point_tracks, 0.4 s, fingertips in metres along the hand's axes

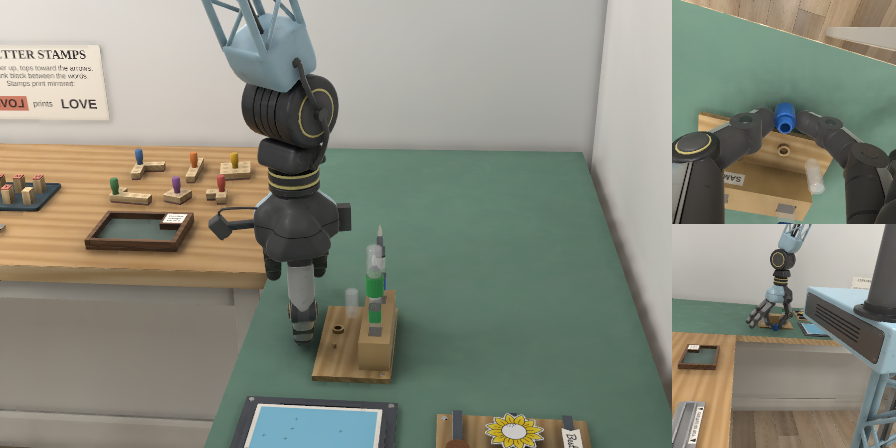R -43 118 1141, 3 90 43, -10 -42 90, 17, tips 0 -20 176, 30 118 162, 0 20 178, -30 118 163. Camera 630, -3 -90 -43
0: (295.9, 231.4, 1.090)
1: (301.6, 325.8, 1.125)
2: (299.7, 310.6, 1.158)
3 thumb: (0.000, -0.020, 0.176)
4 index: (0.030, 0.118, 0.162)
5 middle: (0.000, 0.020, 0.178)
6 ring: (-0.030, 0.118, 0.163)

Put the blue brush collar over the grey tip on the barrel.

0: (301.5, 187.4, 1.065)
1: (309.4, 281.6, 1.108)
2: (301.2, 274.2, 1.125)
3 thumb: (0.000, -0.017, 0.175)
4 index: (0.030, 0.106, 0.171)
5 middle: (0.000, 0.015, 0.176)
6 ring: (-0.030, 0.107, 0.169)
